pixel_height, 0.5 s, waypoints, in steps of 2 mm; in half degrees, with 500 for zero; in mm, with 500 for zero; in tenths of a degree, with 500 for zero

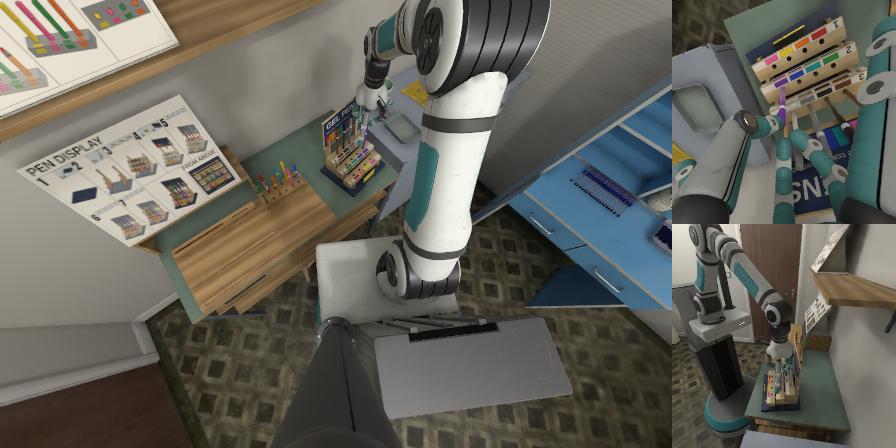R 112 614 636, 0 100 4, -84 -3 54, 14, tips 0 -15 147, 110 -36 132, 9 12 147, -9 12 146, -109 -36 132. Base. Camera 1706, 0 93 36, 100 0 0

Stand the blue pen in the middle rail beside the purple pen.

R345121571500446502501t500501499i503500498m500500500r500499500l496499496 B500500500
